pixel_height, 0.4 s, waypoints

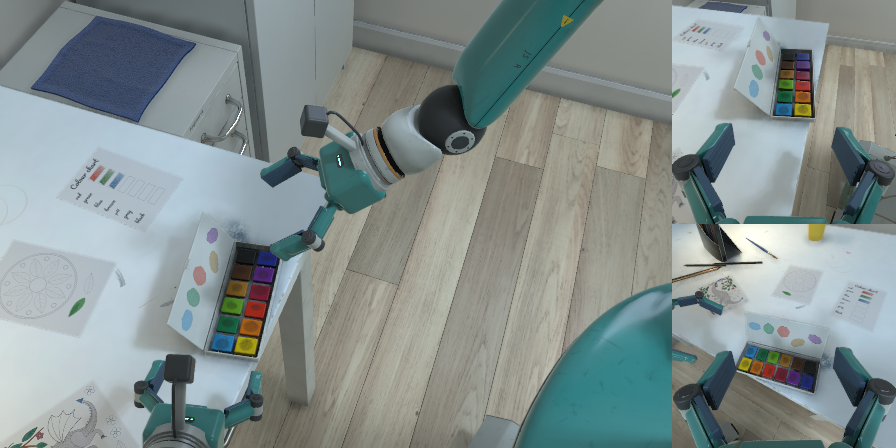R -67 655 475, -84 53 -15, -16 2 99, 96. L -135 743 319, 5 52 85, 99 5 -9, 96. Camera 808, 1 82 58, 100 -1 0

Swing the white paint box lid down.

R256222142503506494500 L212366045492506495500
